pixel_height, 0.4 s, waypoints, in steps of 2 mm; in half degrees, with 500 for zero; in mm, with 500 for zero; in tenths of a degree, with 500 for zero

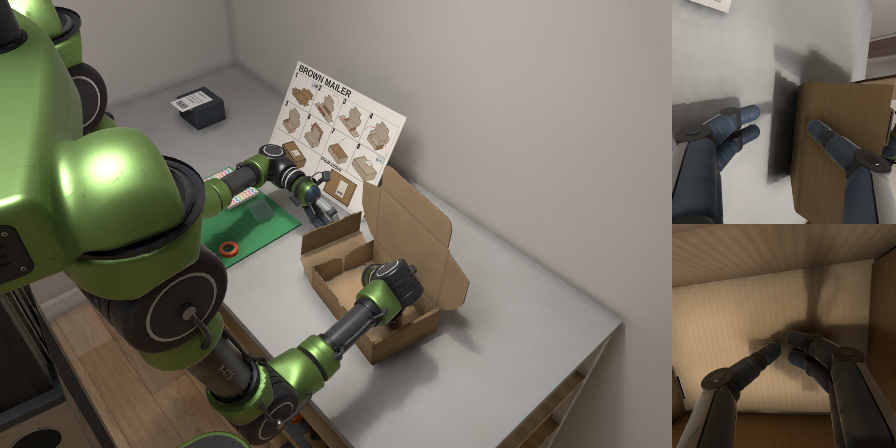R 110 1016 809, 12 97 20, 52 11 -85, 5, tips 0 -12 145, 12 11 146, -12 11 147. L -2 979 1042, 60 69 -40, 37 -69 -62, 48, tips 0 33 146, 12 -32 147, -12 -33 147. Base. Camera 1839, 0 68 73, 100 0 0

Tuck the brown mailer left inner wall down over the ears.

R382313406500500500511t500500500i500500500m500522506 L343235437489485478503t500503500i500499500m500499500 B500500500
